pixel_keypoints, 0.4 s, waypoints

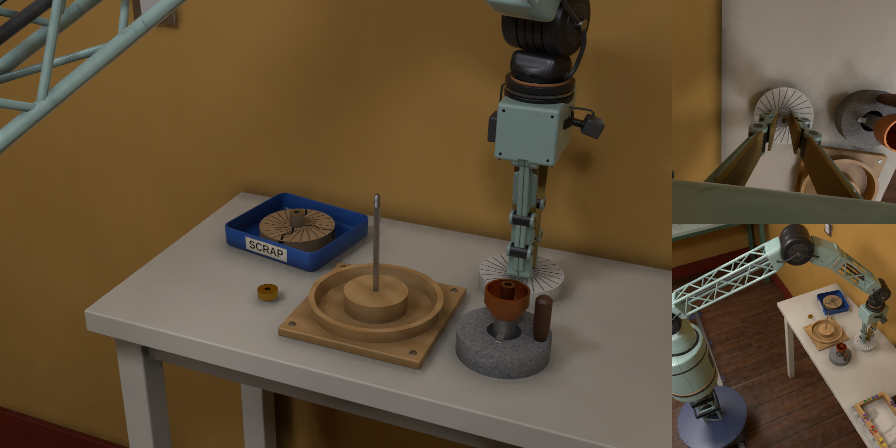R 268 45 1292, 1 90 44, -41 40 -82, 23. Camera 661, -1 -90 -44

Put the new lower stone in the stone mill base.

R693410493688522486685531500
